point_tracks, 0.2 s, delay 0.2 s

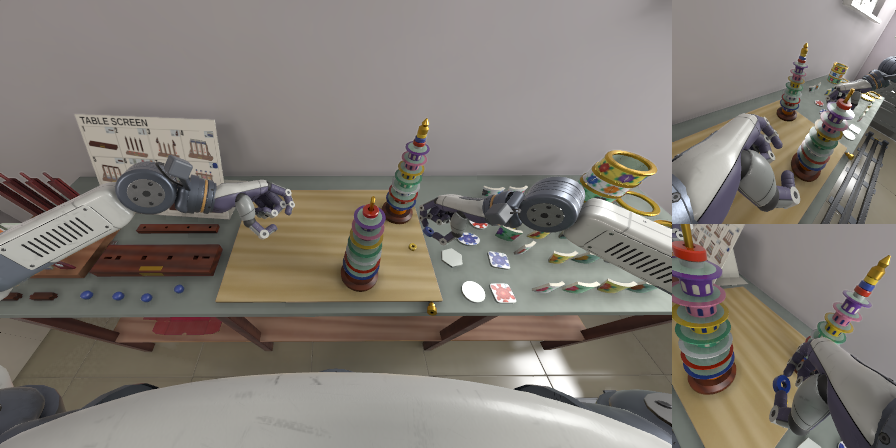R 221 19 536, -33 65 69, -44 -75 50, 12, tips 17 27 106, 18 64 108, 6 44 65, -10 42 58, -22 41 52. L -105 -1 456, 66 68 32, -47 70 -54, 20, tips 16 -22 106, 17 -71 108, 7 -43 74, -10 -40 66, -21 -39 59. Base. Head 0 52. Camera 600, 0 -62 -79
0: (463.4, 193.9, 0.454)
1: (431.6, 236.1, 0.528)
2: (423.0, 225.9, 0.544)
3: (0.017, 0.027, 0.106)
4: (0.018, 0.064, 0.108)
5: (0.006, 0.044, 0.065)
6: (-0.010, 0.042, 0.058)
7: (-0.022, 0.041, 0.052)
10: (236.8, 178.7, 0.418)
11: (277.7, 229.7, 0.446)
12: (289.4, 215.9, 0.467)
13: (0.016, -0.022, 0.106)
14: (0.017, -0.071, 0.108)
15: (0.007, -0.043, 0.074)
16: (-0.010, -0.040, 0.066)
17: (-0.021, -0.039, 0.059)
base: (0.000, 0.000, 0.000)
head: (0.002, 0.908)

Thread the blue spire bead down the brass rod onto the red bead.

0: (447.1, 158.2, 0.380)
1: (419.9, 212.4, 0.460)
2: (412.0, 206.7, 0.469)
3: (0.017, 0.030, 0.105)
4: (0.018, 0.059, 0.106)
5: (0.006, 0.045, 0.065)
6: (-0.011, 0.042, 0.057)
7: (-0.022, 0.041, 0.053)
10: (236.7, 178.8, 0.418)
11: (277.7, 229.7, 0.446)
12: (289.3, 216.0, 0.468)
13: (0.017, -0.022, 0.106)
14: (0.016, -0.072, 0.108)
15: (0.007, -0.044, 0.073)
16: (-0.010, -0.040, 0.065)
head: (0.003, 0.908)
